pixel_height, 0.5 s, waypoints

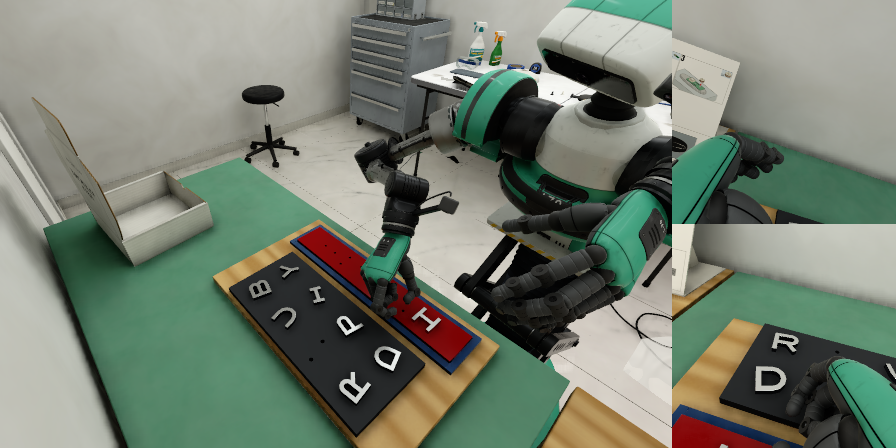R 114 510 396, 30 88 -36, -77 0 -64, 12, tips 17 28 105, 18 67 105, 6 43 73, -10 40 65, -21 39 58. L 188 267 278, -74 58 34, 40 -3 92, 96, tips 15 12 123, 21 -106 124, 4 -106 125, -13 -107 122, -28 -104 102. Camera 573, 0 62 79, 100 1 0

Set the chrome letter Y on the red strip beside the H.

R314263070503536502511t500492502i499506502m500500501r500500501l500500501 L509257305500500500500
